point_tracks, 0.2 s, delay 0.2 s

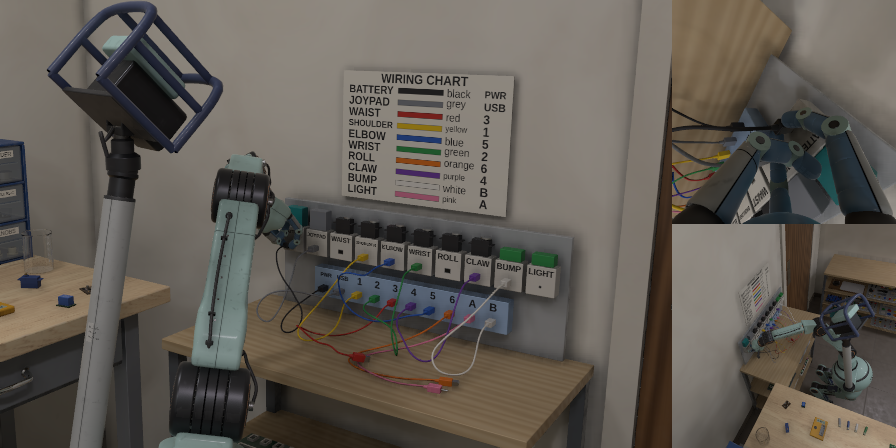R -120 48 1985, 32 66 68, 43 -74 51, 20, tips 0 28 100, 12 -1 141, -14 -2 143. Base. Camera 652, 1 -98 -22
0: (267.7, 210.0, 1.903)
1: (282.2, 248.9, 1.975)
2: (289.7, 236.5, 1.995)
3: (0.000, 0.028, 0.100)
4: (0.012, -0.001, 0.141)
5: (-0.014, -0.002, 0.143)
base: (0.000, 0.000, 0.000)

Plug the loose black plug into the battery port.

0: (268.8, 211.5, 1.905)
1: (285.1, 247.0, 1.983)
2: (289.7, 238.9, 1.996)
4: (-0.006, -0.001, 0.132)
5: (0.004, -0.002, 0.134)
